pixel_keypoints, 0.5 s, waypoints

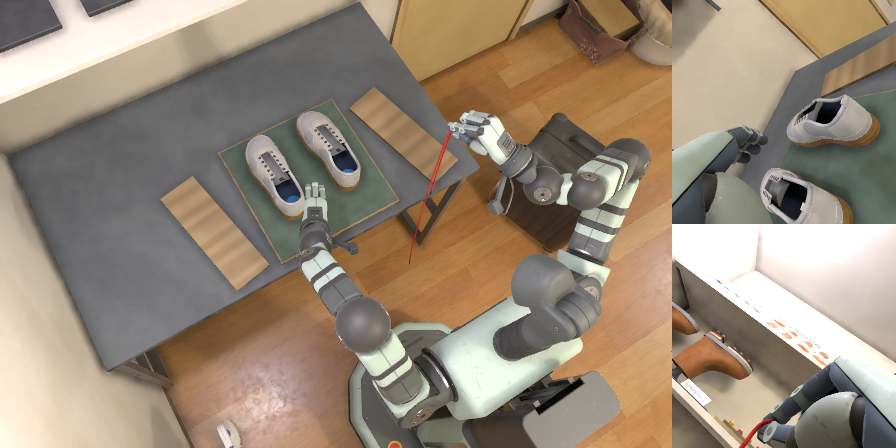R 212 -180 1054, -79 -39 46, -23 -52 -82, 0, tips 13 33 104, 14 41 105, 5 37 56, -9 35 49. L -43 -18 1384, -7 17 98, 1 98 -17, 81, tips 13 31 89, 17 -110 90, 4 -111 91, -10 -111 88. Base. Camera 2260, 6 -35 -94

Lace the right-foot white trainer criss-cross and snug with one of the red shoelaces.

R676384500615358499614347499t500505498i500495498m500500500r500500500 L483472500482518500481457500t500500500i500500500m500500500r500500500 B612489503
